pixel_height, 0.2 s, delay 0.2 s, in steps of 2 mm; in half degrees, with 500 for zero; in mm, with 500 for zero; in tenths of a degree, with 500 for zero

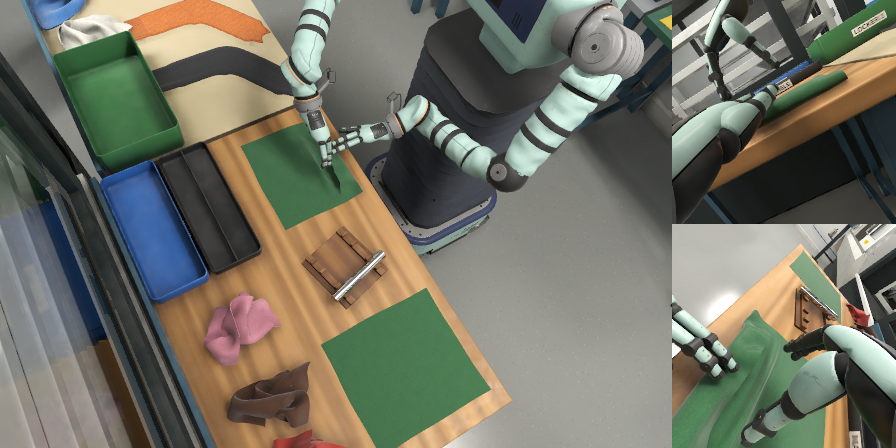R 48 1069 678, 0 100 0, 39 0 -92, 81, tips 12 -10 103, 18 89 104, 3 89 105. L 132 1163 747, -56 83 -1, 69 47 55, 24, tips 47 -88 62, 22 -120 81, 4 -129 85. Base. Camera 1938, 8 91 40, 100 -8 0

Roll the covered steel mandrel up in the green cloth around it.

R321152423500494500500t500500500i500500500m500500500 L348146384503500497485t500500500i500500500m495520516 B500500500
